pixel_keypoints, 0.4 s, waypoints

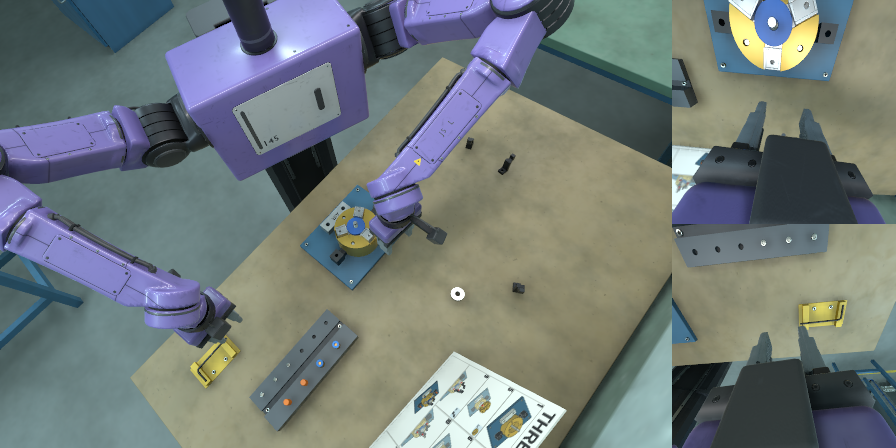R -221 207 796, 15 41 90, -60 76 -25, 40. L 127 31 836, 15 41 90, 73 -66 18, 49. Base. Camera 898, -15 -41 -90

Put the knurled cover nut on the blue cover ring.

R363633500 L602529477595537489599584469 B500500500
